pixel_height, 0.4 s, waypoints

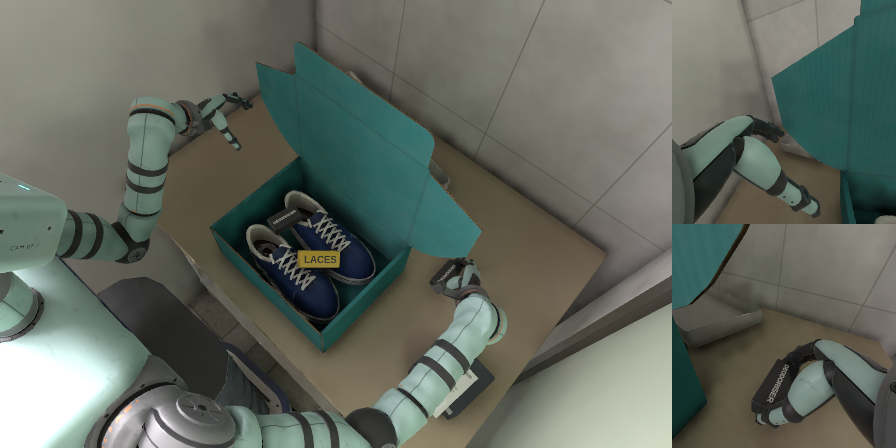R 253 942 397, -41 82 39, 69 0 72, 64, tips 12 2 104, 17 78 105, 3 79 105. L -190 741 649, 59 81 4, -14 15 -98, 81, tips 13 11 103, 18 -89 104, 4 -90 105. Base. Camera 990, 1 87 49, 100 -1 0

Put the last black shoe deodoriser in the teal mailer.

R436279073509506493485t502527497i499480499m500491500 L241124250500500500500t500500500i500500500m500500500 B500500500
